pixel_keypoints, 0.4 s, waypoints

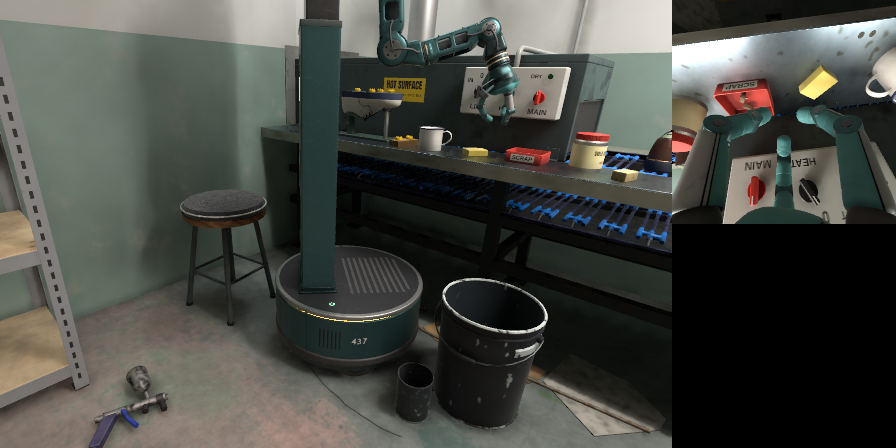R 501 -330 1169, 25 70 67, -24 -62 75, 36, tips 0 -26 153, 23 13 153, -23 13 152. Base. Camera 910, 3 -93 -35

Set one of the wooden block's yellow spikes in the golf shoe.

R617273615620331601610327592i500500500m500500500 B500500500
